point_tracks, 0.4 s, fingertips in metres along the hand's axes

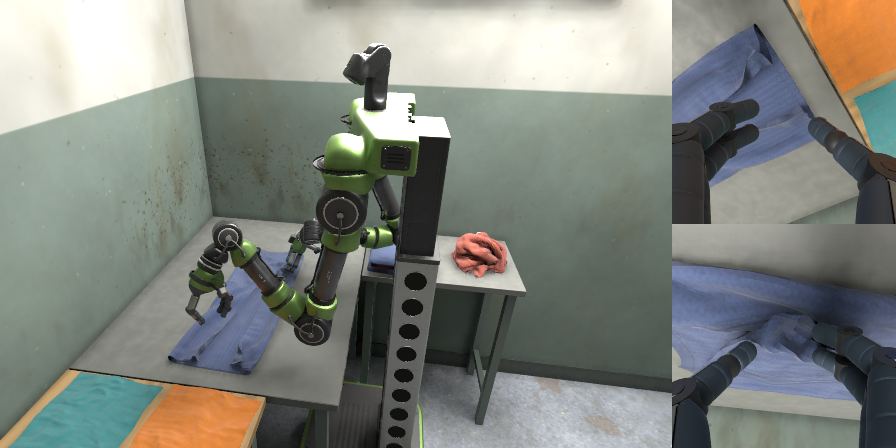R -189 158 1630, -47 75 46, 7 55 -83, 46, tips 0 -32 145, 12 31 146, -12 31 147. L -339 247 1121, -2 89 46, -75 29 -59, 40, tips 0 29 145, 12 -28 147, -12 -28 146. Base. Camera 1760, 2 -89 -46
0: (300.2, 240.7, 1.575)
1: (287.5, 257.8, 1.658)
2: (287.0, 268.2, 1.603)
3 thumb: (0.000, -0.032, 0.145)
4 index: (0.012, 0.031, 0.146)
5 middle: (-0.012, 0.031, 0.147)
10: (205.2, 277.4, 1.066)
11: (200.1, 318.5, 1.103)
12: (220.7, 309.3, 1.139)
13 thumb: (0.000, 0.029, 0.145)
14 index: (0.012, -0.028, 0.147)
15 middle: (-0.012, -0.028, 0.146)
base: (0.000, 0.000, 0.000)

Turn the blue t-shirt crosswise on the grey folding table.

0: (300.0, 236.2, 1.566)
1: (289.2, 254.5, 1.650)
2: (288.9, 264.9, 1.595)
3 thumb: (0.000, -0.032, 0.146)
4 index: (0.012, 0.032, 0.147)
5 middle: (-0.012, 0.031, 0.146)
10: (205.1, 277.4, 1.066)
11: (200.0, 318.6, 1.103)
12: (220.7, 309.3, 1.139)
13 thumb: (0.000, 0.030, 0.145)
15 middle: (-0.012, -0.029, 0.147)
